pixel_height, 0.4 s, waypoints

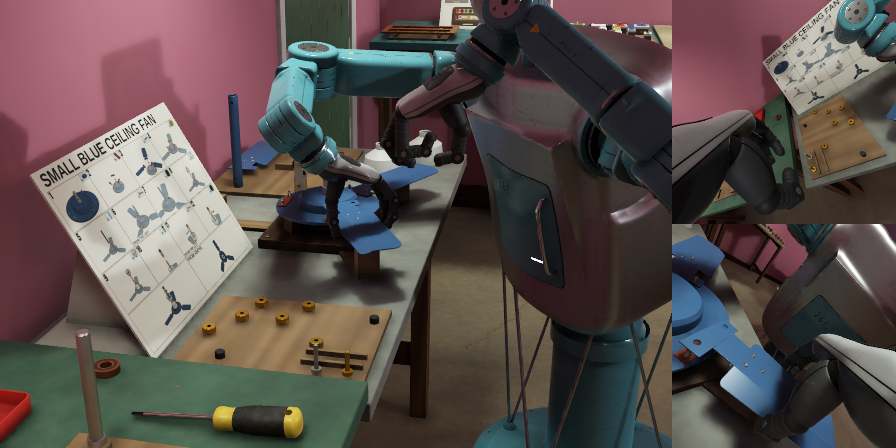R 32 530 1381, 9 100 3, 95 -10 28, 72, tips 15 3 124, 21 90 126, 4 90 125. L 107 343 1079, 0 100 0, 100 0 9, 11, tips 18 -28 106, 17 -66 108, 6 -43 74. Base. Camera 616, -1 36 93, 100 2 0

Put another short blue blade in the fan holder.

R360225082500500500485t500507501i500496500m500497500 L424170273t500500501i500500500m500500500 B500500500
